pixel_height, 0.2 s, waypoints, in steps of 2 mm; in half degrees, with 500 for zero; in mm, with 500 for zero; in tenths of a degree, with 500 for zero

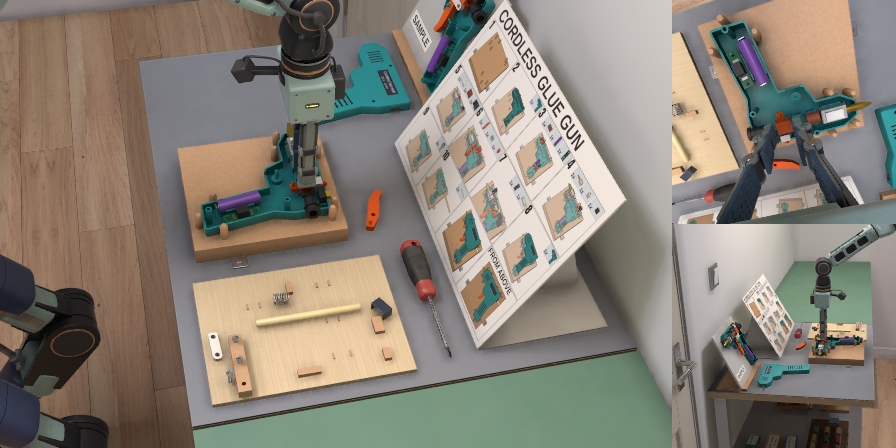R -19 976 1012, -1 100 0, -21 0 98, 26. Base. Camera 1880, 2 73 68, 100 -3 0

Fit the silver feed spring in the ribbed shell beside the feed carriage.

R301167458501501497500 B500500500
